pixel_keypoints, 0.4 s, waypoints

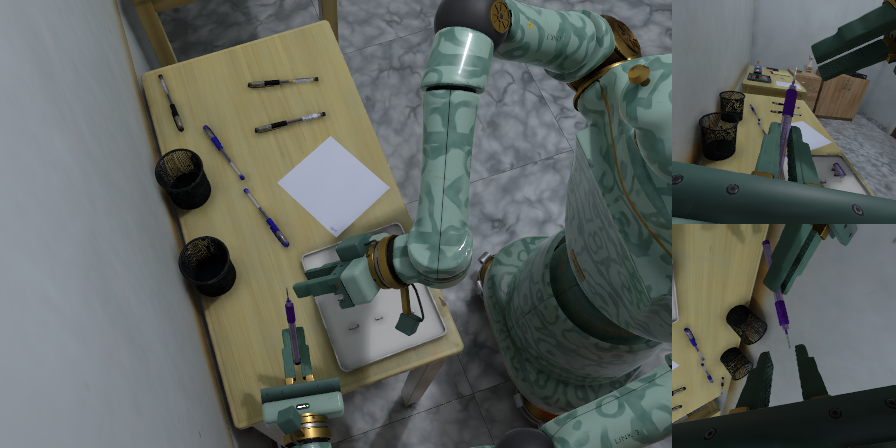R -38 82 925, -80 23 56, -42 45 -79, 26. L -62 167 972, -16 -89 44, 99 -14 7, 10. Base. Camera 1160, -3 -38 -92

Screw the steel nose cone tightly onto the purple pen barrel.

R544533551506557568484573578 L468790500464666500450668501 B500500500
